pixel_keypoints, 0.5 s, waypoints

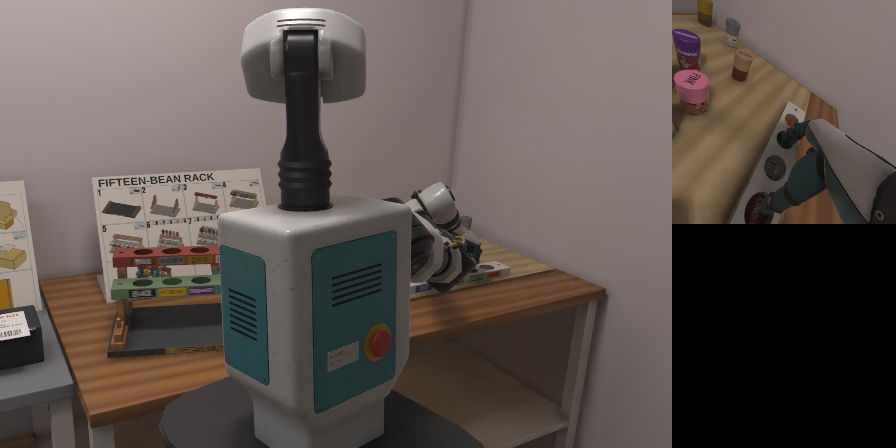R 307 108 1667, -9 93 37, 87 -10 48, 92, tips 15 -7 124, 24 100 126, 6 100 125, -10 40 66, -21 39 60. Base. Camera 612, 4 -96 -28

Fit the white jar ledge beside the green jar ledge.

R623509504602576507629568501t500511500i500489500m500494500r500500500l500500500
